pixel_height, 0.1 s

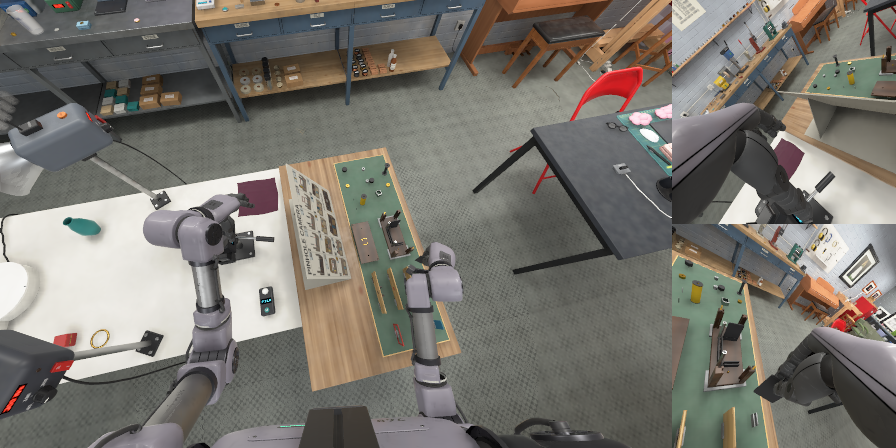R 309 759 169, 3 100 5, 43 -6 90, 0, tips 14 40 125, 21 53 126, 5 54 125, -12 42 56, -28 40 51. L -286 620 251, 0 100 0, -29 0 -96, 96, tips 15 12 123, 26 -105 124, 5 -106 125, -16 -106 122, -40 -102 103. Base. Head -3 69. Camera 939, 0 93 36, 100 0 0

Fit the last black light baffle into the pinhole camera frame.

R419247180500467501500t502512496i499491497m500496498r500499500l500500500 L239220319
